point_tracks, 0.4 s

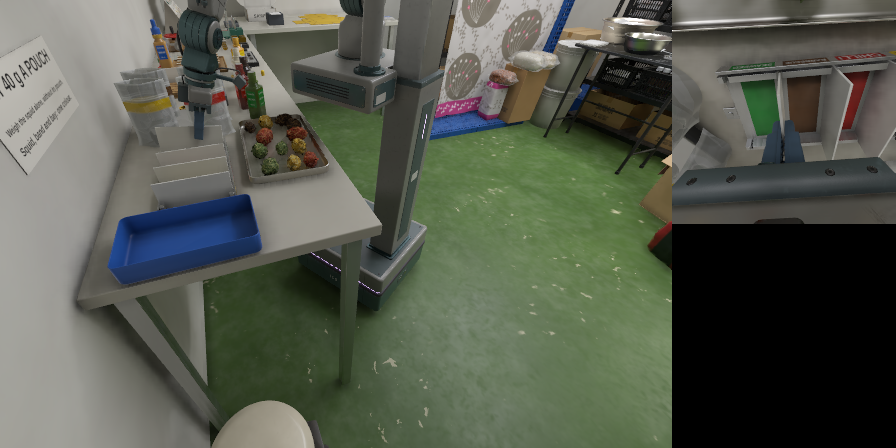R -346 -228 770, -27 78 56, 34 62 -70, 2. Base. Camera 1236, 0 -75 -66
0: (198.8, 82.9, 0.702)
1: (197.7, 130.7, 0.777)
2: (197.9, 134.3, 0.762)
base: (0.000, 0.000, 0.000)

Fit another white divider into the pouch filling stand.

0: (198.5, 90.3, 0.712)
1: (200.6, 137.2, 0.790)
2: (200.8, 140.6, 0.776)
